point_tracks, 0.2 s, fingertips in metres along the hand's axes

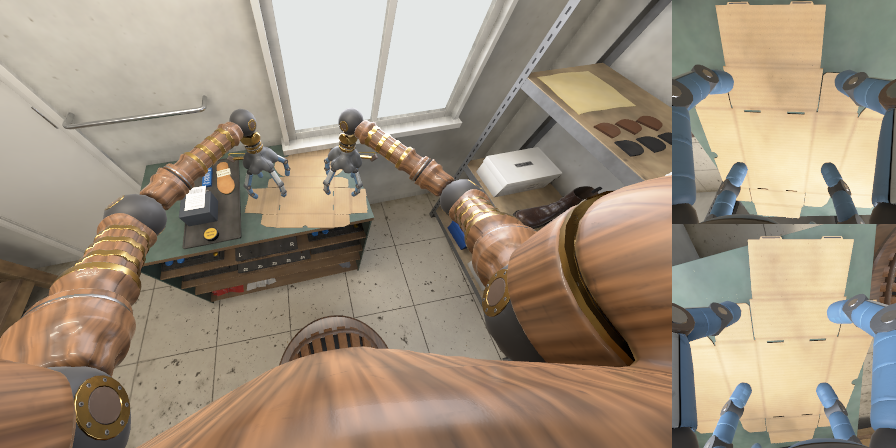R 22 -177 986, -9 55 83, -71 55 -45, 129, tips 0 -74 179, 74 0 179, 0 74 179, -74 0 179. L -275 -171 985, 9 55 83, -71 -55 45, 148, tips 0 84 179, 83 0 179, 0 -83 179, -84 0 179. Base. Camera 863, 0 -49 -87
0: (343.7, 159.6, 0.887)
1: (352.0, 173.5, 1.020)
2: (327.6, 190.1, 0.953)
3 thumb: (0.000, -0.074, 0.179)
4 index: (0.074, 0.000, 0.179)
5 middle: (0.000, 0.074, 0.179)
6 ring: (-0.074, 0.000, 0.179)
10: (260.2, 160.7, 0.885)
11: (259.3, 173.7, 1.022)
12: (282.3, 192.3, 0.947)
13 thumb: (0.000, 0.084, 0.179)
14 index: (0.083, 0.000, 0.179)
15 middle: (0.000, -0.083, 0.179)
16 ring: (-0.084, 0.000, 0.179)
base: (0.000, 0.000, 0.000)

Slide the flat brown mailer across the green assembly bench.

0: (343.6, 162.0, 0.898)
1: (351.9, 175.5, 1.031)
2: (327.7, 192.0, 0.965)
3 thumb: (0.000, -0.075, 0.179)
10: (261.1, 162.9, 0.896)
11: (260.1, 175.4, 1.033)
12: (282.9, 194.1, 0.958)
14 index: (0.084, 0.000, 0.179)
15 middle: (0.000, -0.084, 0.179)
